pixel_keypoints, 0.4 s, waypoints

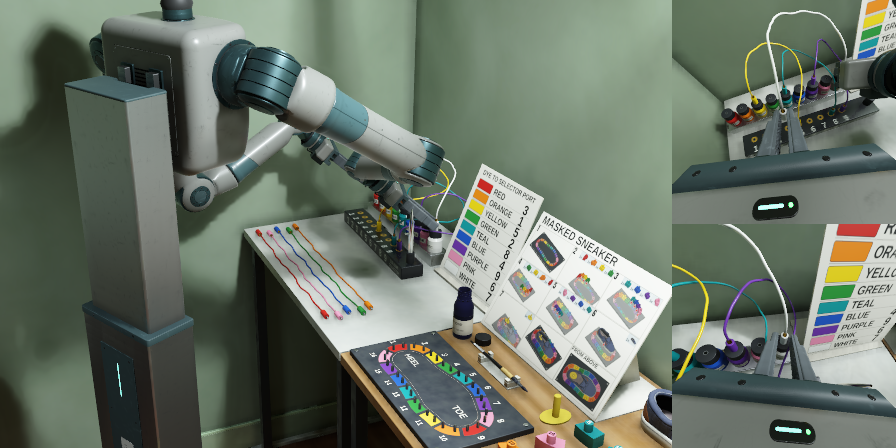R 260 -3 2261, 75 59 29, 6 38 -92, 21. L 75 -132 2379, 74 57 36, 14 38 -91, 11. Base. Camera 1813, -1 -92 -39

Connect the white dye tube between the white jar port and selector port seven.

R550443492581479494583487494 L491399501525434503524430499 B500500500
